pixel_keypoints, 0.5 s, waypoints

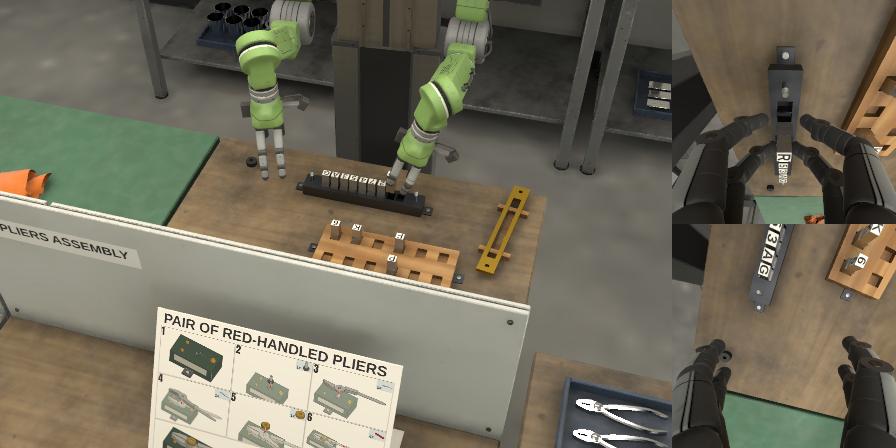R -137 -158 1804, 7 72 69, 6 69 -73, 126, tips 18 -74 147, 18 74 147, -18 74 147, -18 -74 147. L 143 -100 1838, -27 60 75, -30 69 -66, 34, tips 18 25 146, 18 -25 146, -18 -13 148, -18 14 148. Base. Camera 1330, -3 -70 -71

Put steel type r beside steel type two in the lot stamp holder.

R430325500437361500437423500 L581382503558449502565422504t500500500i500501500m500518492r500482492 B500500500
